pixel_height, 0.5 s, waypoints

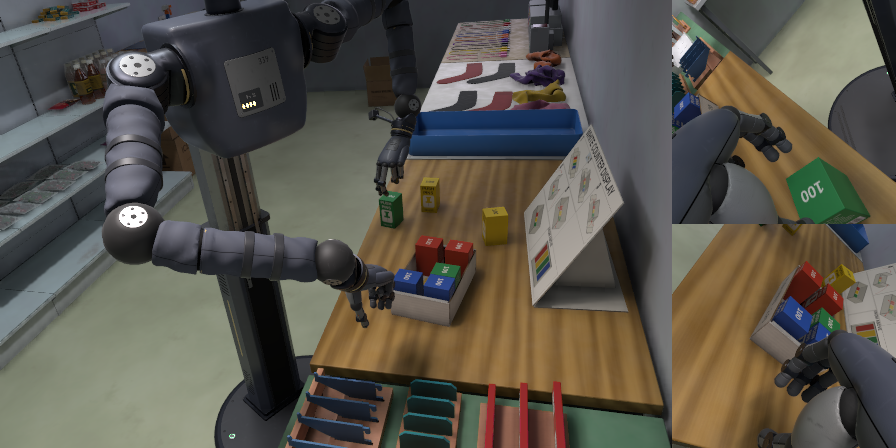R -14 694 867, 8 100 1, 45 -5 89, 39, tips 15 19 124, 21 74 125, 4 74 125, -12 74 122, -21 38 54. L 70 700 1421, 0 100 -1, 55 0 84, 61, tips 15 -8 124, 24 -85 125, 6 -85 125, -10 -40 66, -21 -39 60. Base. Camera 825, -6 49 87, 99 12 0

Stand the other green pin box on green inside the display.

R370311131t500499500i500500500m500500500r500500500l500500500 L388186117501498501499t500501500i500501500m500500500r500500500l500500500 B500500500
